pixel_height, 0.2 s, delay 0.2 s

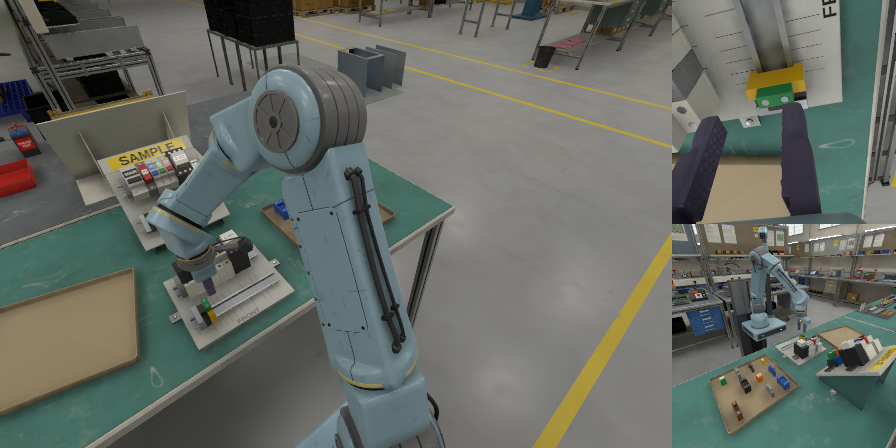R -262 544 421, 0 100 1, 64 1 -77, 39. Base. Camera 653, 0 66 75, 100 0 0

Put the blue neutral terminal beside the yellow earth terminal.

R238251135500500500500 B500500500
